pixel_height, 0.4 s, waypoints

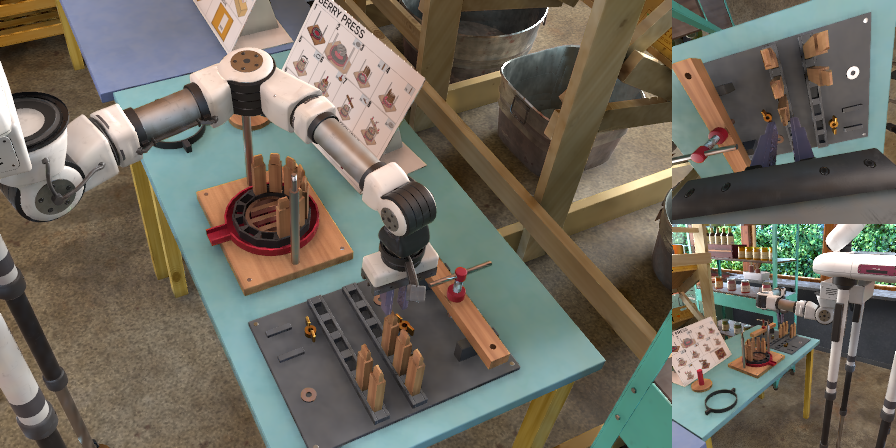R 125 987 753, 0 100 0, -91 0 -40, 19. Base. Camera 1135, 2 73 69, 100 -3 0

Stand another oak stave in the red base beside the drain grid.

R392316110500496500500
